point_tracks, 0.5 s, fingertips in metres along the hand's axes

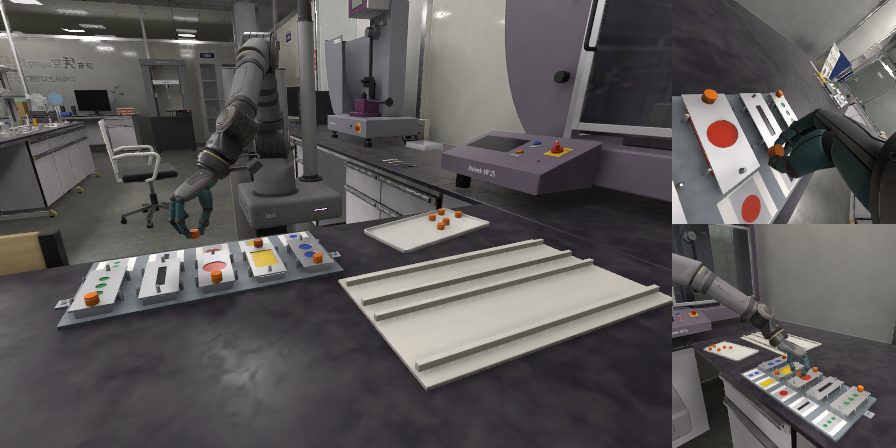R -268 13 658, -4 95 30, -71 19 -68, 10, tips 13 28 104, 18 53 105, 4 49 104. Base. Camera 1112, -1 -94 -35
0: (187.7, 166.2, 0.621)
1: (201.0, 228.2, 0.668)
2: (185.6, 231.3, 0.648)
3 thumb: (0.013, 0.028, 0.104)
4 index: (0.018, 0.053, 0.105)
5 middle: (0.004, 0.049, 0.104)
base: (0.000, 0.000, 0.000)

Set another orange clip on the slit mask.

0: (151.8, 178.7, 0.603)
1: (165.3, 242.3, 0.646)
2: (153.7, 244.6, 0.633)
3 thumb: (0.014, 0.036, 0.102)
4 index: (0.017, 0.045, 0.103)
5 middle: (0.004, 0.046, 0.103)
